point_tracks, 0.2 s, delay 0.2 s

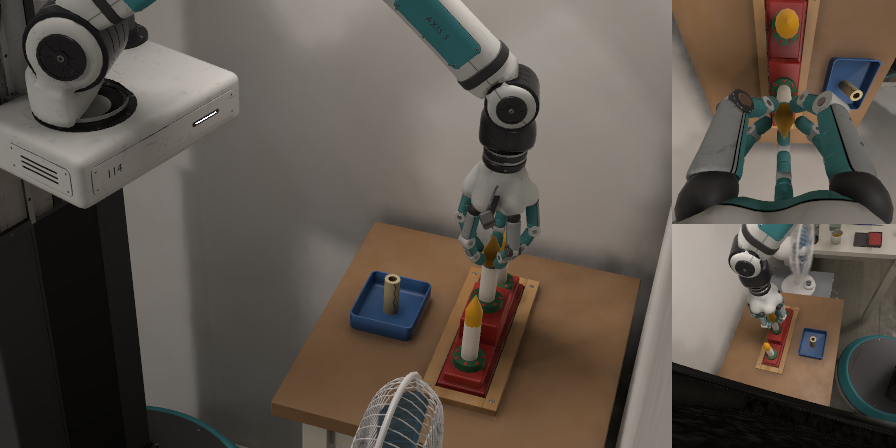R 226 38 1614, -2 82 58, -32 -55 77, 30, tips 0 -24 146, 22 -7 146, 14 19 147, -14 18 147, -23 -7 147. Camera 1125, 2 -82 -58
0: (500.6, 179.3, 1.544)
1: (499.3, 259.3, 1.594)
2: (484.5, 239.2, 1.633)
3: (0.000, -0.024, 0.146)
4: (0.022, -0.007, 0.146)
5: (0.014, 0.019, 0.147)
6: (-0.014, 0.018, 0.147)
7: (-0.023, -0.007, 0.147)

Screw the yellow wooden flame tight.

0: (500.1, 179.5, 1.545)
1: (505.1, 253.3, 1.607)
2: (478.1, 245.8, 1.621)
3: (0.000, -0.019, 0.146)
4: (0.018, -0.006, 0.147)
5: (0.011, 0.015, 0.147)
6: (-0.011, 0.014, 0.147)
7: (-0.018, -0.006, 0.147)
